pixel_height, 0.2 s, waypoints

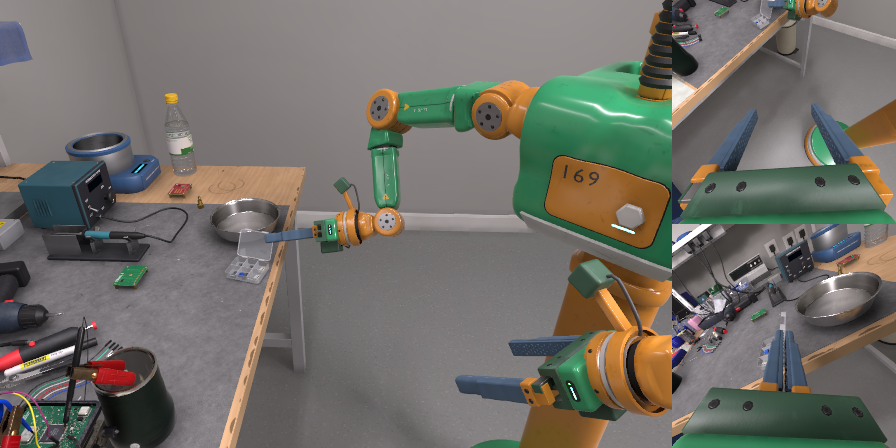R -128 489 767, -96 23 15, 25 52 82, 2. L 174 408 370, -43 65 63, 82 -1 57, 80. Camera 545, -1 51 86, 100 1 0

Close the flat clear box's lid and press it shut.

R270237060519499495503 L495365137
